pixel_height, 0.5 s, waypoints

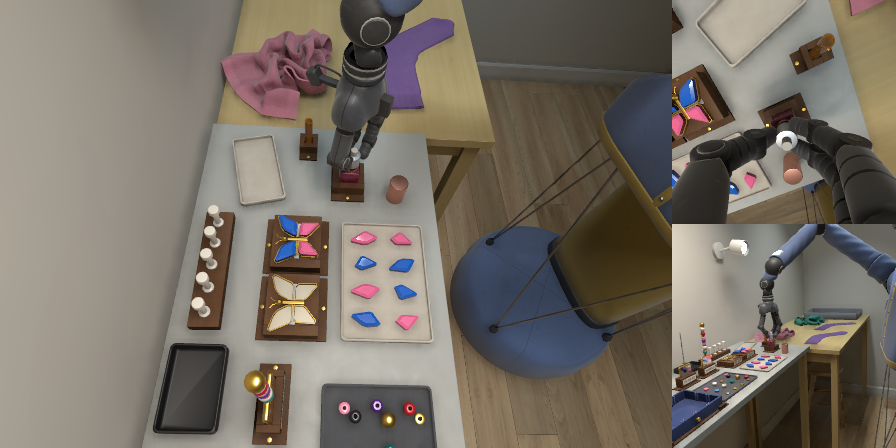R 59 545 448, 0 100 1, 48 -1 88, 13, tips 0 -18 175, 15 15 177, -15 20 177. Camera 637, 5 87 49, 100 -6 0

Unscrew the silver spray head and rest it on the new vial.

R352153093500386499487t500525488i500483492m500478491
